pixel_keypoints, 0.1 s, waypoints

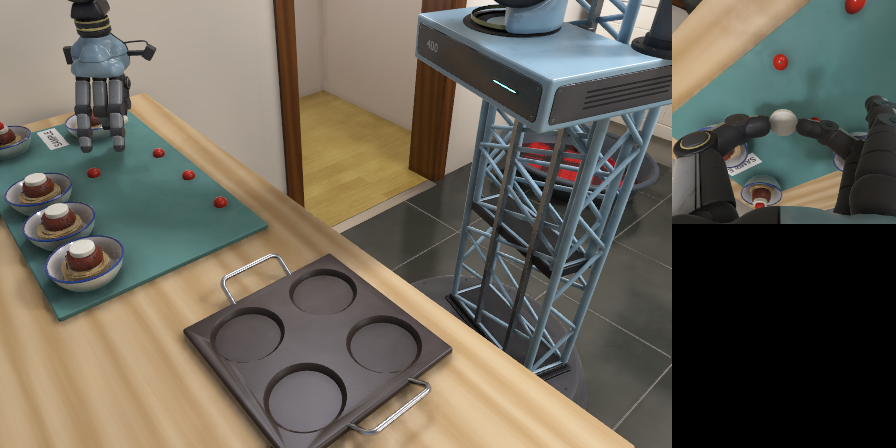R -445 -210 1098, 1 81 59, 5 58 -81, 29, tips 0 -28 158, 30 107 170, 0 25 159, -30 107 170. Base. Camera 552, -1 -81 -59

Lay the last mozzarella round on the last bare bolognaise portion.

R251233527270314519265323532t500502499i500494503m500497499r500495502 B500500500
